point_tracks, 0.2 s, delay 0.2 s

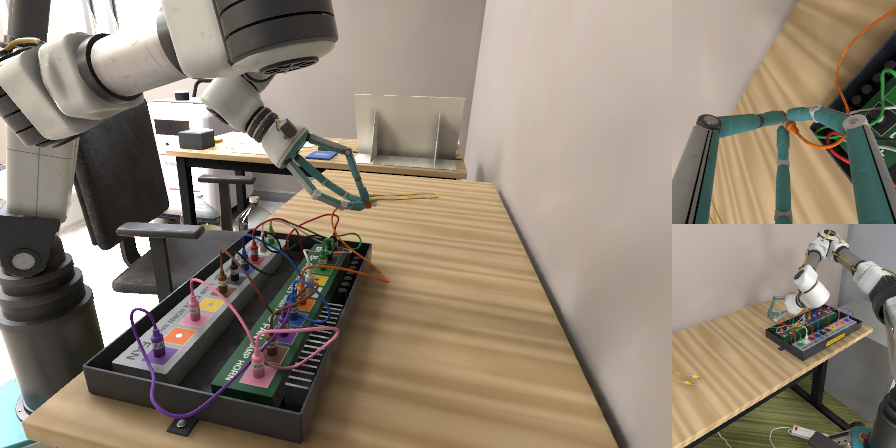R 45 -42 720, 79 60 10, -59 73 34, 8, tips 0 -8 198, 10 4 199, -12 6 199. Base. Camera 346, 2 -93 -36
0: (306.8, 158.9, 0.708)
1: (364.7, 194.0, 0.715)
2: (355.1, 205.6, 0.725)
3: (0.000, -0.008, 0.198)
4: (0.010, 0.004, 0.199)
5: (-0.012, 0.006, 0.199)
base: (0.000, 0.000, 0.000)

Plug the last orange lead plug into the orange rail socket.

0: (292.2, 181.6, 0.755)
1: (346.4, 214.4, 0.753)
2: (340.7, 222.2, 0.761)
3: (0.000, -0.008, 0.199)
4: (0.007, 0.004, 0.199)
5: (-0.007, 0.004, 0.199)
